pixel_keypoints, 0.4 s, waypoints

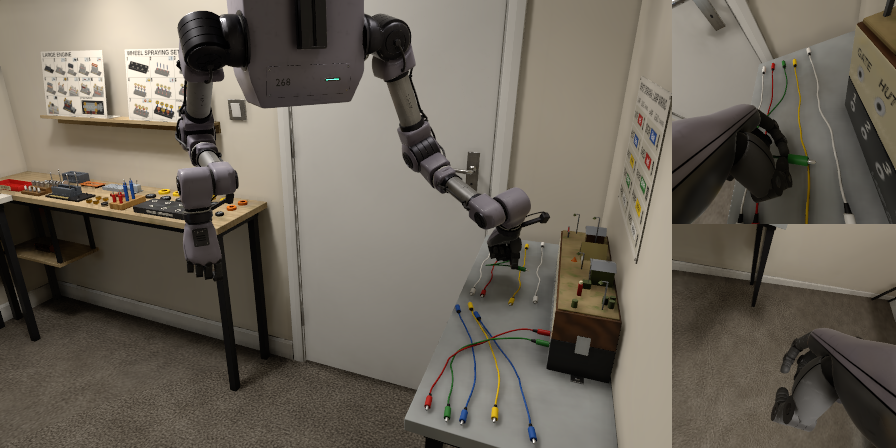R -306 115 1158, -20 67 72, 37 73 -58, 10, tips 15 29 108, 22 64 109, 5 44 74, -11 40 66, -27 38 60. L 489 125 1322, 17 98 14, -3 14 -99, 0, tips 14 -38 108, 21 -52 109, 5 -45 63, -12 -43 56, -28 -40 51. Base. Camera 646, -3 -93 -35

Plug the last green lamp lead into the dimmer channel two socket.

R374521500372561502375578498t500500500i500500499m500500500r500500499l500500500 L672505501680569500676566506t502496498i499505497m500500500r500501501l500500500 B500500501
